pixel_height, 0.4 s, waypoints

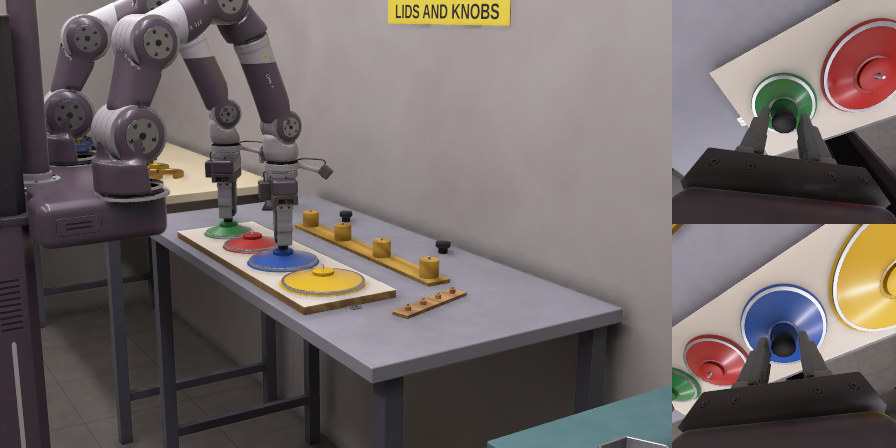R -109 443 1722, 0 100 0, 21 0 -98, 40. L -248 443 1964, 0 100 0, -9 0 -100, 40. Base. Camera 512, 0 24 97, 100 1 0

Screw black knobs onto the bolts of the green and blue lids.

R282235069500480500500 L227210068500480500500 B500500500
